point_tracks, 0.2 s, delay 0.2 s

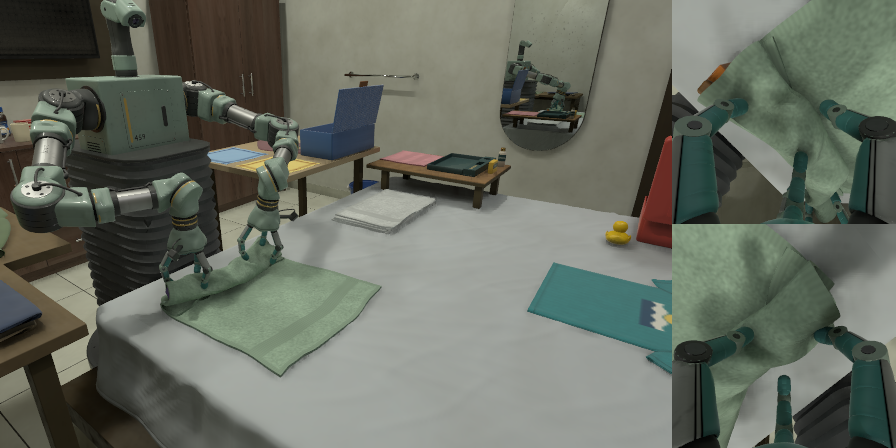R -379 142 1107, -4 92 40, -85 -24 46, 77, tips 0 -46 146, 40 23 146, -40 23 146. L -226 80 1242, -23 86 45, 82 42 -38, 88, tips 0 53 147, 47 -26 147, -50 -2 143. Base. Camera 597, 0 -93 -37
0: (185.7, 235.8, 1.059)
1: (203.3, 282.9, 1.085)
2: (177.6, 271.8, 1.129)
3: (0.000, -0.046, 0.146)
4: (0.040, 0.023, 0.146)
5: (-0.040, 0.023, 0.146)
10: (264.2, 214.6, 1.187)
11: (272.0, 258.6, 1.222)
12: (244.1, 242.1, 1.262)
13: (0.000, 0.053, 0.147)
14: (0.047, -0.026, 0.147)
15: (-0.050, -0.002, 0.143)
base: (0.000, 0.000, 0.000)

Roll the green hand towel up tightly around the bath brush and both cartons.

0: (191.7, 237.8, 1.049)
1: (209.6, 285.4, 1.074)
2: (183.0, 273.9, 1.120)
3: (0.000, -0.047, 0.146)
4: (0.041, 0.024, 0.146)
5: (-0.041, 0.024, 0.146)
10: (262.9, 218.2, 1.192)
11: (271.7, 261.4, 1.229)
12: (243.4, 244.6, 1.270)
13: (0.000, 0.052, 0.147)
14: (0.044, -0.027, 0.147)
15: (-0.051, -0.019, 0.148)
